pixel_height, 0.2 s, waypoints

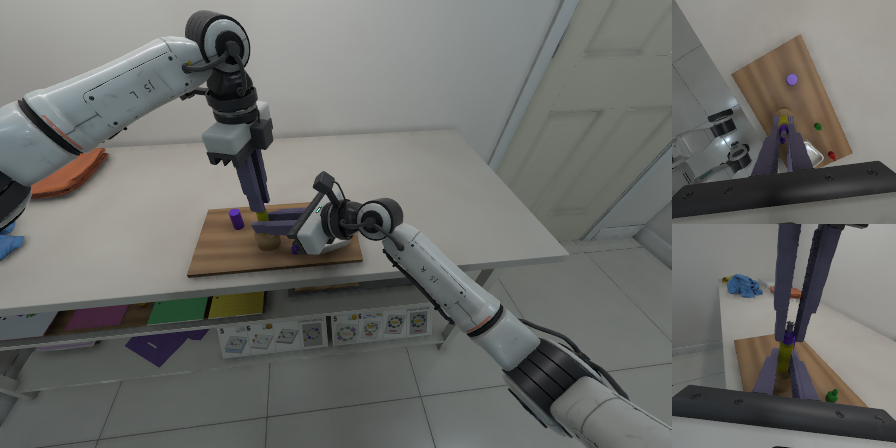R -151 397 404, -86 38 35, 38 1 92, 21. L -147 339 403, 0 100 0, 22 0 98, 17. Camera 471, 0 70 71, 100 0 0

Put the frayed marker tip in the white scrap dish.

R262222074500500500479 L258199134500447500483
